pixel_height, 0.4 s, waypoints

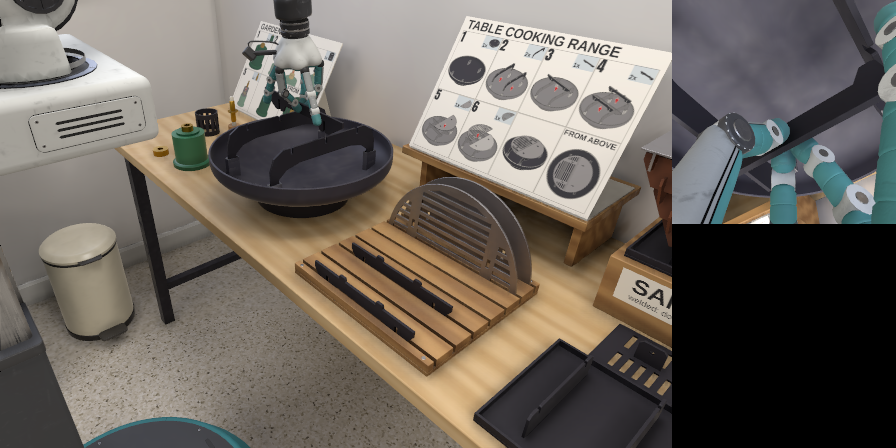R -73 369 1085, 5 100 4, 77 -6 64, 2, tips 0 -8 146, 90 -29 145, 6 8 148, -6 7 148, -100 -33 140. Base. Camera 568, 1 53 85, 100 -1 0

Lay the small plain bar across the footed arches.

R300105198501500500507t500520486i500500500m486483486r513483486l500500501 B500500500
